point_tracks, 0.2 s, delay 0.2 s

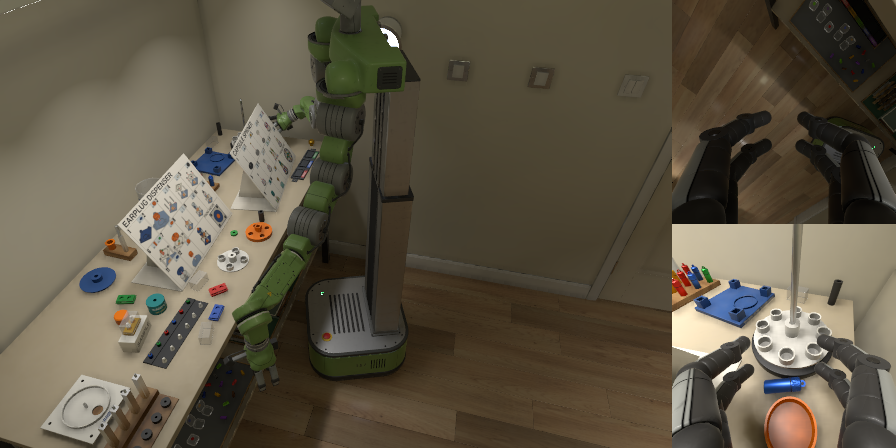R -347 -441 2206, -87 43 23, -11 -64 76, 74, tips 18 -45 147, 18 45 147, -18 45 147, -18 -45 147. L -194 412 1249, 2 77 64, -43 -57 70, 28, tips 18 22 147, 18 -22 146, -18 -22 146, -18 22 146. Base. Camera 1150, -1 -77 -64
0: (283.8, 118.9, 2.178)
1: (262.5, 135.8, 2.170)
2: (262.6, 126.2, 2.241)
3: (0.018, -0.045, 0.147)
4: (0.018, 0.045, 0.147)
5: (-0.018, 0.045, 0.147)
6: (-0.018, -0.045, 0.147)
10: (258.1, 348.6, 1.172)
11: (260.8, 367.8, 1.266)
12: (266.5, 382.1, 1.232)
13: (0.018, 0.022, 0.147)
14: (0.018, -0.022, 0.146)
15: (-0.018, -0.022, 0.146)
16: (-0.018, 0.022, 0.146)
base: (0.000, 0.000, 0.000)

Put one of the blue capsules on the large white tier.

0: (283.8, 119.7, 2.180)
1: (262.5, 136.6, 2.172)
2: (262.7, 126.9, 2.244)
10: (258.2, 349.4, 1.174)
11: (260.8, 368.6, 1.268)
12: (266.6, 382.9, 1.234)
14: (0.018, -0.022, 0.147)
15: (-0.018, -0.022, 0.147)
16: (-0.018, 0.022, 0.147)
